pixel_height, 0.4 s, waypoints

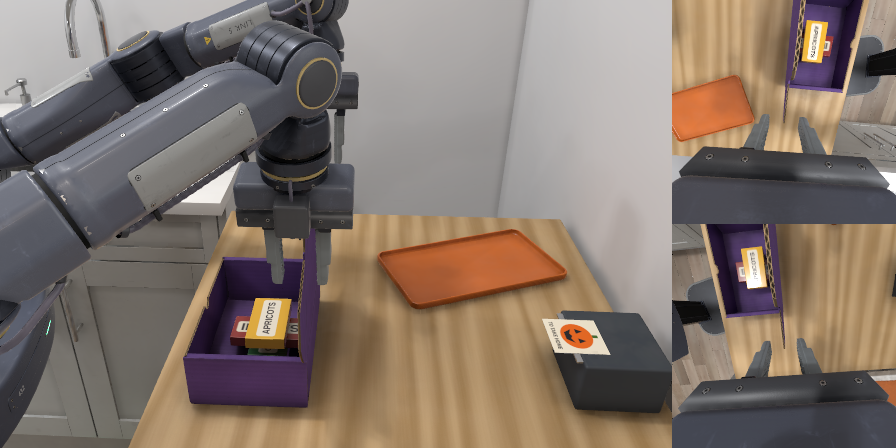R -37 353 537, 1 99 14, 100 0 -5, 36. L -22 353 858, 0 99 -14, -100 1 4, 41. Base. Camera 596, 0 48 88, 100 0 0

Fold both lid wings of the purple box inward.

R300301199500500500490 L320182198500500501485 B500500500
